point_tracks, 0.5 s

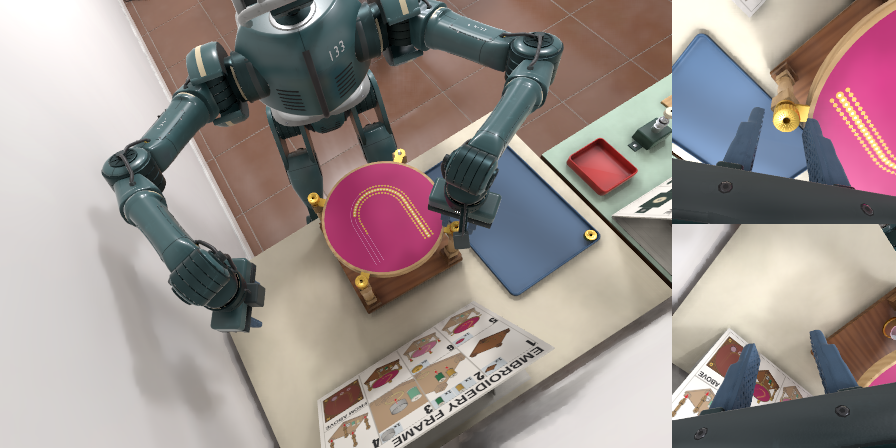R -144 150 743, 19 38 91, 3 -93 38, 48. L 238 0 796, 18 38 91, -90 -31 31, 37. Base. Camera 982, -18 -38 -91
0: (227.1, 291.0, 0.634)
1: (253.4, 325.2, 0.730)
2: (257.2, 287.3, 0.756)
10: (463.8, 195.5, 0.687)
11: (442.9, 218.3, 0.805)
12: (472.2, 227.6, 0.787)
base: (0.000, 0.000, 0.000)

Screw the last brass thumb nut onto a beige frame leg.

0: (227.1, 290.8, 0.634)
1: (253.4, 325.1, 0.730)
2: (257.2, 287.2, 0.756)
10: (508.9, 196.9, 0.674)
11: (478.5, 227.3, 0.786)
12: (508.3, 220.5, 0.783)
